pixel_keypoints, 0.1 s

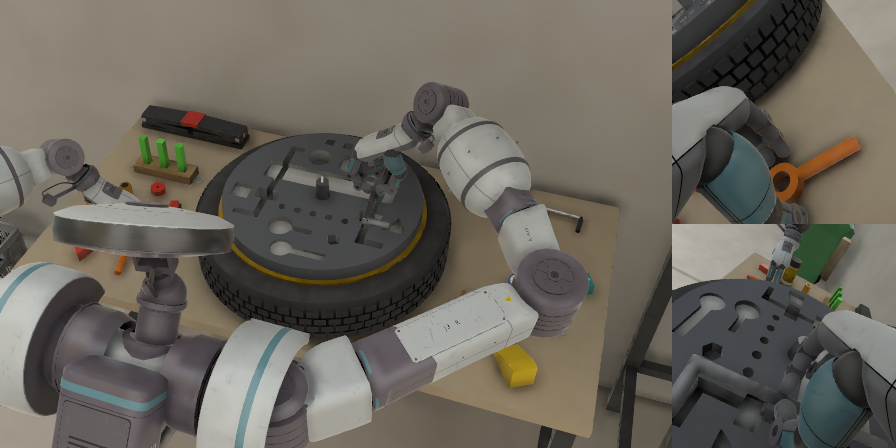R 80 -68 1713, -3 79 61, -94 -23 24, 0, tips 24 43 135, 28 71 136, 8 55 79. L -484 39 1877, -1 72 69, -99 -8 7, 58, tips 22 -19 153, 30 -98 155, 6 -98 155. Base. Camera 1359, 0 -72 -70

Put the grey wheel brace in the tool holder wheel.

R540388507540460506531457506t502519488i503481488m500500500 L283466500275521500310526500t500501500i500500500m500501500 B500500500
